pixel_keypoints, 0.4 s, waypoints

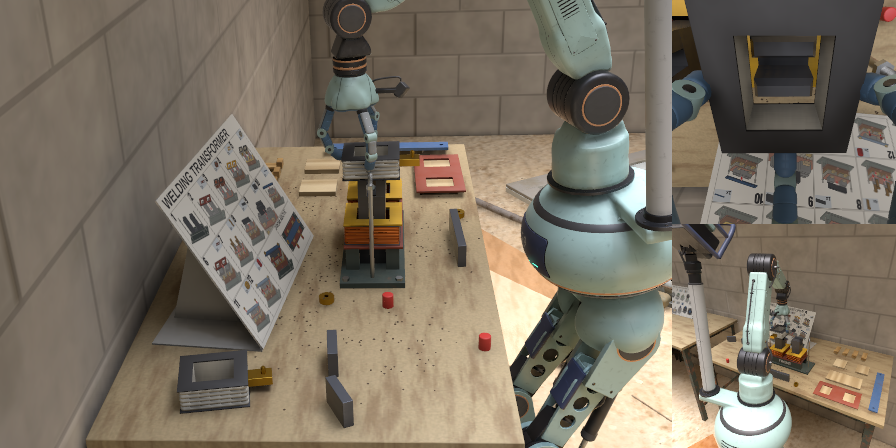R 34 -130 1609, 6 91 42, -55 38 -74, 81, tips 0 -59 146, 50 31 147, -24 15 144. Base. Camera 802, -4 -90 -43

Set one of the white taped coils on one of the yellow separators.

R517341515531421511506444518t500532495i466463487m508495497 B499500500
